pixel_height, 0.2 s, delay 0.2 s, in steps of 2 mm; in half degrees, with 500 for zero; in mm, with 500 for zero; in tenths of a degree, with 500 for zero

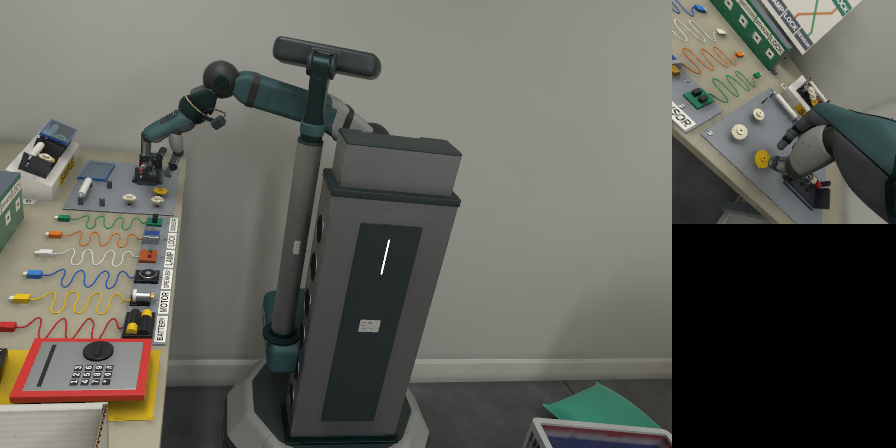R -307 449 1125, -2 100 7, -96 0 -28, 6, tips 15 32 124, 15 62 126, 6 44 74. Base. Camera 1290, 7 41 91, 99 -16 0

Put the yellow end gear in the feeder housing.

R159170420500500500523t500481503i499521502m500500500 B500500500
